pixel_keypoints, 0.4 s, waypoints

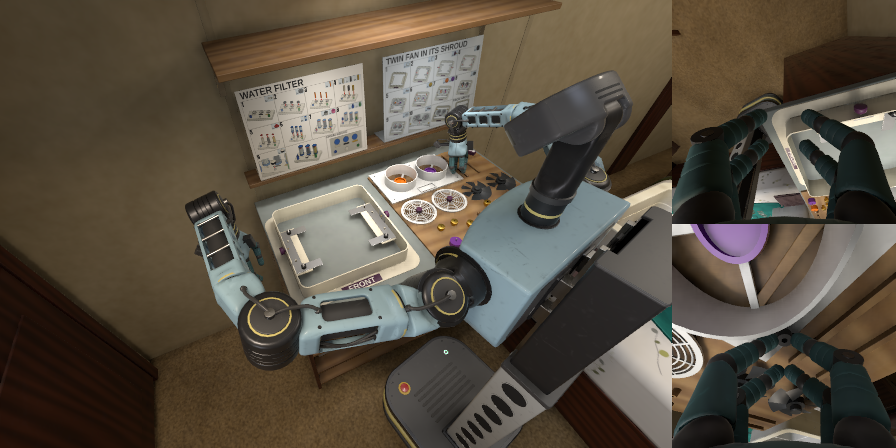R 494 -219 1267, 27 74 62, 45 -66 60, 11, tips 19 -13 131, 19 14 131, -19 8 129, -19 -7 129. L -213 120 809, 23 67 71, -9 -71 70, 33, tips 18 25 131, 19 -25 131, -19 -25 131, -19 25 131. Base. Camera 828, -6 -69 -72

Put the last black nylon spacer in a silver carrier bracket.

R616375446615420453617416446t500503499i500493498m500501500r500499500 L395524499418558496416579503i500500500m500500500r500500500 B500500500
